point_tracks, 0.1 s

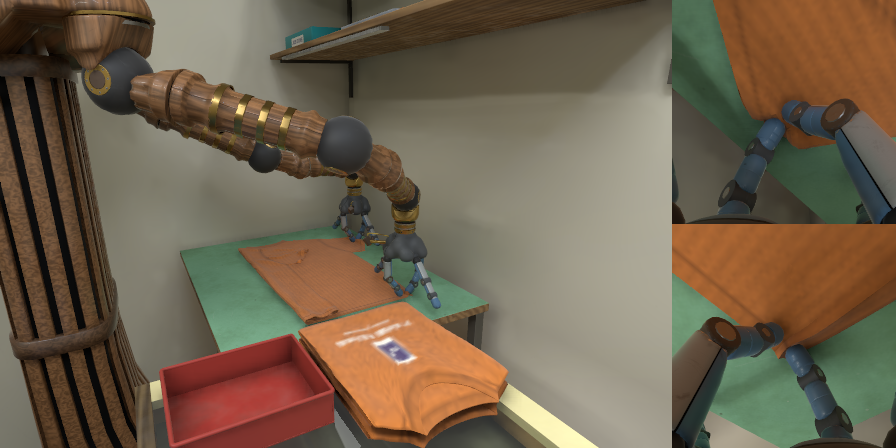R 200 193 1247, 3 96 28, 89 -15 43, 11, tips 0 -14 179, 143 0 161, 0 16 179, -145 0 158. L 79 55 1734, 3 96 28, -81 19 -55, 4, tips 0 11 179, 140 0 163, 0 -12 179, -143 0 160. Base. Camera 1377, -3 -96 -28
0: (403.5, 250.3, 1.213)
1: (398.5, 289.8, 1.240)
2: (407.1, 287.5, 1.253)
3: (0.000, -0.014, 0.179)
4: (0.143, 0.000, 0.161)
5: (0.000, 0.016, 0.179)
6: (-0.145, 0.000, 0.158)
10: (353.7, 207.9, 1.700)
11: (351.9, 237.0, 1.727)
12: (356.5, 235.8, 1.740)
13: (0.000, 0.011, 0.179)
14: (0.140, 0.000, 0.163)
15: (0.000, -0.012, 0.179)
16: (-0.143, 0.000, 0.160)
base: (0.000, 0.000, 0.000)

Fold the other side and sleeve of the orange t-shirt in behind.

0: (402.4, 250.8, 1.212)
1: (398.5, 290.1, 1.241)
2: (404.9, 288.4, 1.251)
3: (0.000, -0.010, 0.179)
4: (0.146, 0.000, 0.158)
5: (0.000, 0.011, 0.179)
6: (-0.147, 0.000, 0.158)
10: (353.1, 208.4, 1.698)
11: (351.6, 237.4, 1.726)
12: (355.5, 236.4, 1.737)
13: (0.000, 0.005, 0.179)
14: (0.146, 0.000, 0.157)
15: (0.000, -0.006, 0.179)
16: (-0.146, 0.000, 0.157)
